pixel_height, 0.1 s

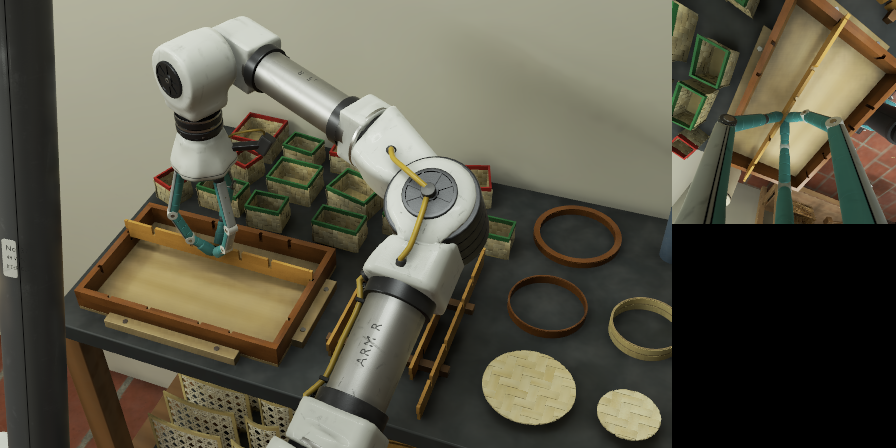R -205 866 942, -3 100 -1, -38 -2 -93, 0, tips 0 -8 198, 4 4 198, -4 4 199. Base. Camera 920, -3 66 75, 100 4 0

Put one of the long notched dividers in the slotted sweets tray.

R215248051500500500521t500517493i478486489m522486488
